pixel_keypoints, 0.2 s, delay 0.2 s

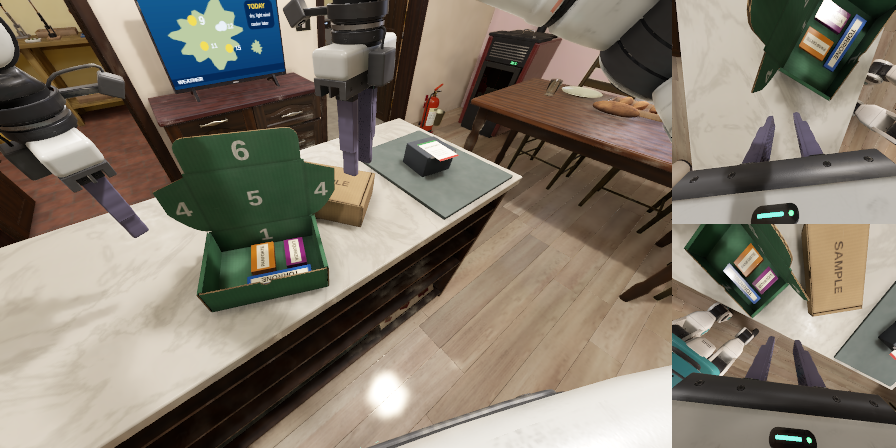R 38 -107 413, 7 71 70, 57 -60 56, 35. L -346 -4 407, -5 65 76, 79 49 -37, 35. Base. Head -14 46. Camera 1345, 0 -70 -72

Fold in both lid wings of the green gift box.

R508295601509414579517390585 L242343487293466464289440487 B500500500 E501500
